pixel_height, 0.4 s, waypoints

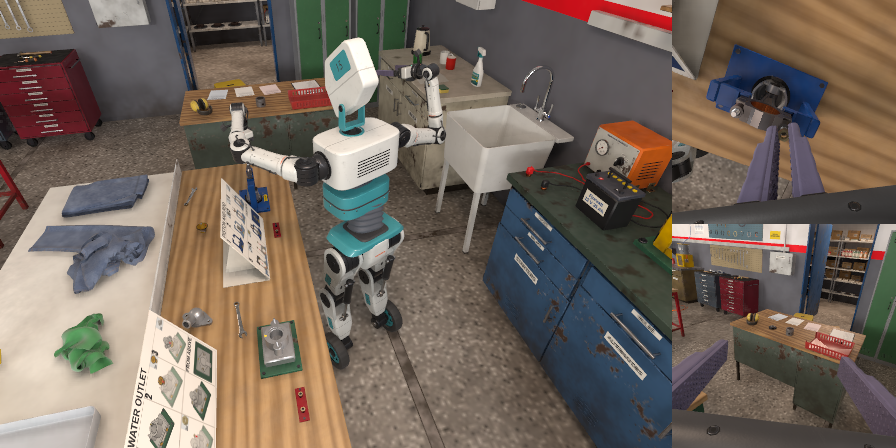R 244 671 2061, -66 19 72, 75 6 66, 128. L -466 1001 1782, 0 100 0, -68 0 74, 12. Base. Camera 1235, -1 62 78, 100 2 0

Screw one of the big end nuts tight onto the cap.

R387069563 L246159233500500500488 B500500500
